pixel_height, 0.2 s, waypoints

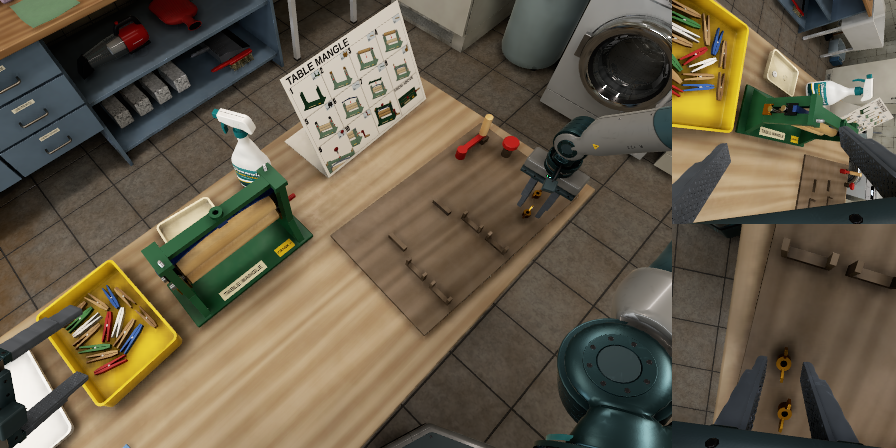R 457 942 566, 0 100 0, -73 0 69, 40. L -455 694 165, 25 62 74, 20 -79 58, 128. Base. Camera 994, -3 87 49, 100 4 0

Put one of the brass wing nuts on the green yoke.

R528209032 L073347299 B500500500
